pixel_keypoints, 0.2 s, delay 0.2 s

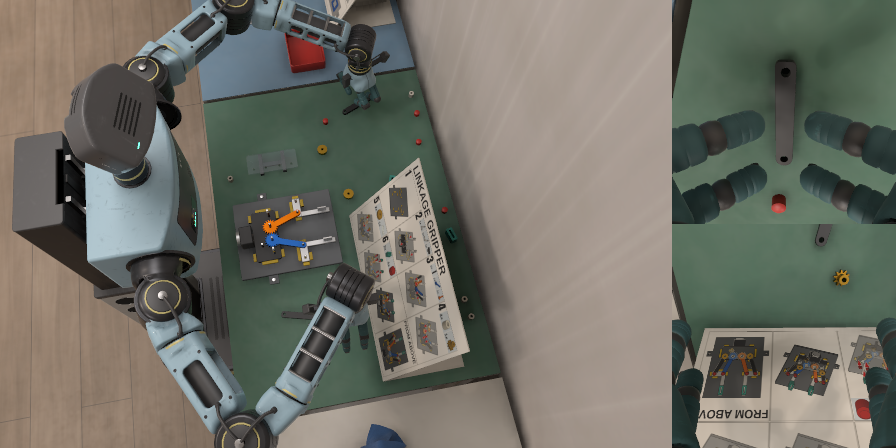R 28 191 1204, 1 37 93, -18 -91 36, 112, tips 19 -66 131, 19 66 131, -19 66 131, -19 -66 131. L 61 -346 1568, 1 37 93, 56 77 -31, 20, tips 19 18 109, 19 -18 109, -19 -18 109, -19 18 109. Base. Camera 1371, -2 -37 -93

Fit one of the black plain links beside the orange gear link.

R513614500i500500500r500500500 L522281521526329519517311520t500499500i500500500m500500500r500500500 B500500500
